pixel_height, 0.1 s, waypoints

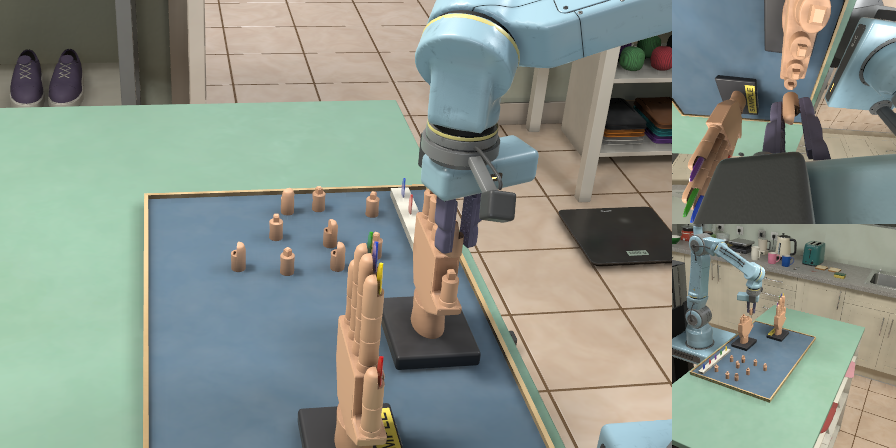R 132 513 848, 0 100 0, 88 0 47, 16. Camera 688, 2 51 86, 100 -5 0

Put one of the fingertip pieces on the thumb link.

R448244168500501500484
